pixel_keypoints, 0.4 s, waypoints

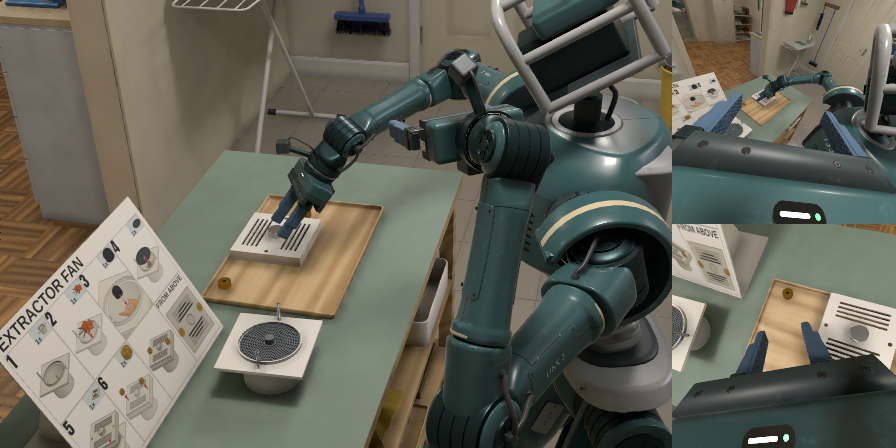R -103 0 1813, -57 77 30, -25 -51 82, 48. L 132 -128 1193, -27 -25 93, 96 -19 22, 110. Base. Camera 1091, -5 -85 -53

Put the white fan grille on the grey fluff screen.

R483407568451486571448461570 L643369500 B500500500
